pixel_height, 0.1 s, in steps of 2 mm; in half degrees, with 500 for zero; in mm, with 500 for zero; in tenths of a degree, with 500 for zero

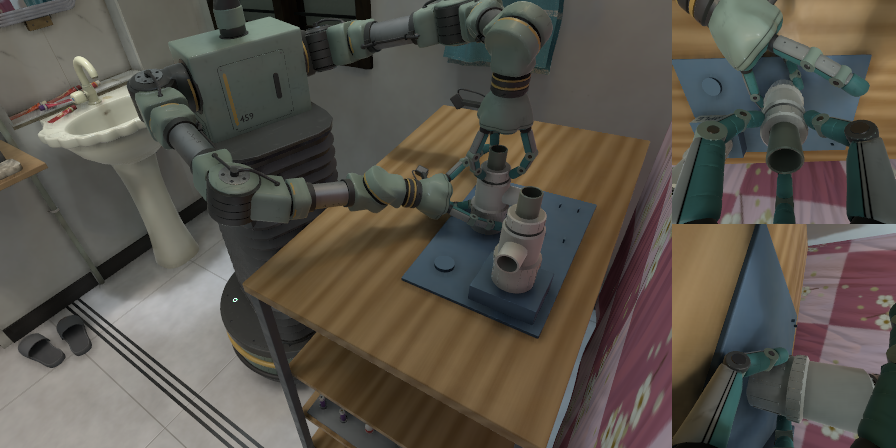R 254 557 728, 95 30 10, 31 -80 -52, 111, tips 0 -3 142, 96 55 128, -66 38 148. L 258 447 689, 0 100 1, 14 -1 99, 49, tips 0 33 146, 28 -17 146, -28 -15 146. Base. Camera 1399, -7 63 78, 99 10 0

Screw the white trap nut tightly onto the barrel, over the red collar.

R481201421500500500485t500506496i501501498m516491504 L495166476499556501484t500475489i469519483m531516483 B500500500
